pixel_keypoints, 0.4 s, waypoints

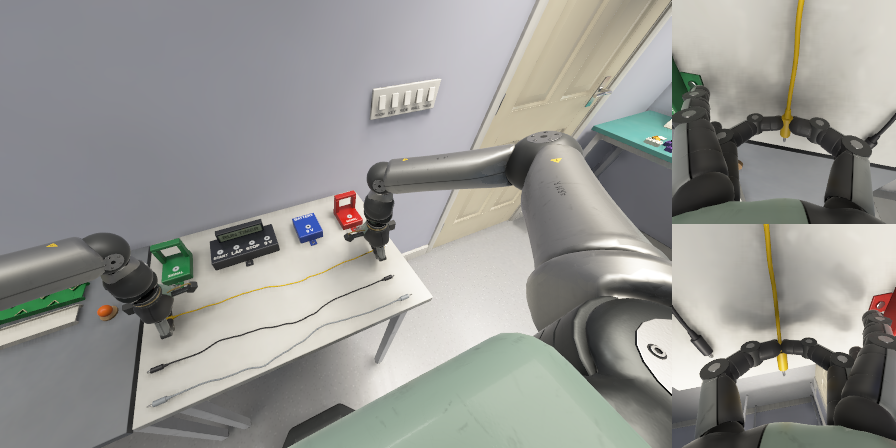R 126 85 813, 8 57 82, -31 -77 56, 0, tips 0 -13 129, 23 89 139, 0 4 131, -23 87 141. L -448 256 667, -16 63 76, 44 73 -52, 4, tips 0 14 127, 23 -86 141, 0 -8 130, -23 -84 143. Base. Camera 1478, 0 -68 -73

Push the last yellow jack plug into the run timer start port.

R538494451529532453528524454t500504498i500501499m500493496r500503498 L300615459331638484329630476t500492496i500506503m500513492r500503501 B500500500
